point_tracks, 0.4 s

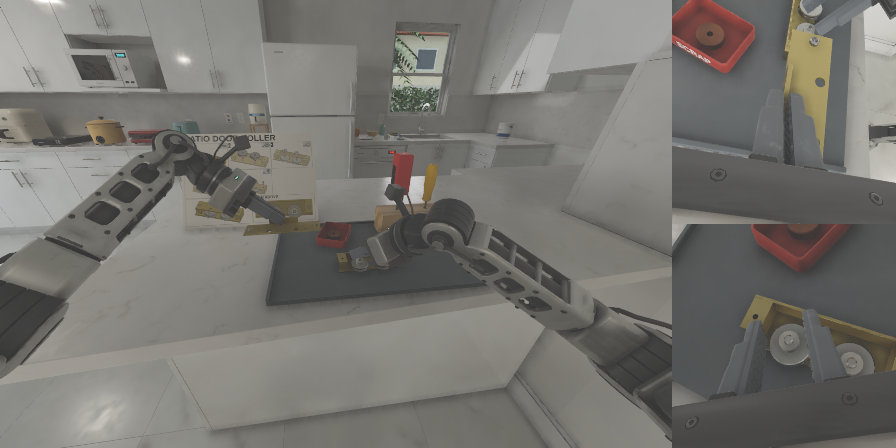R 57 58 496, -49 27 83, 77 -30 56, 30. L -122 -14 472, 76 52 39, 13 47 -87, 4. Base. Camera 349, 0 -88 -47
0: (400.9, 237.6, 0.397)
1: (352.6, 253.7, 0.482)
2: (368.7, 245.3, 0.510)
10: (222.5, 182.6, 0.425)
11: (276.5, 218.7, 0.461)
12: (277.6, 213.7, 0.482)
base: (0.000, 0.000, 0.000)

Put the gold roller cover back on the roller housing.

0: (422.3, 226.8, 0.400)
1: (366.8, 247.4, 0.472)
2: (379.2, 237.9, 0.505)
10: (225.1, 183.2, 0.426)
11: (278.9, 218.8, 0.464)
12: (279.8, 214.6, 0.481)
